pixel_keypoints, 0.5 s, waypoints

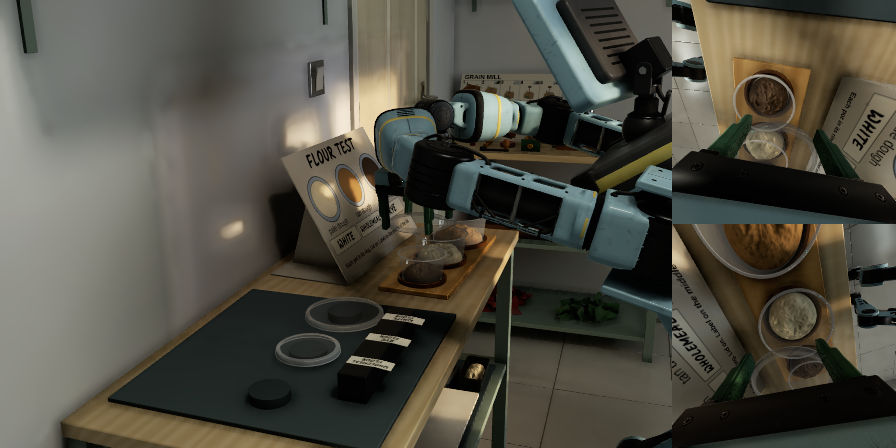R 203 -28 1630, -2 98 18, 87 11 -49, 85. L 147 3 1536, 9 92 38, -87 -11 48, 85. Base. Camera 1370, -3 -96 -28

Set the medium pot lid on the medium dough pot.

R594398501572476499613482501 L571417504553494505596502507 B500500500
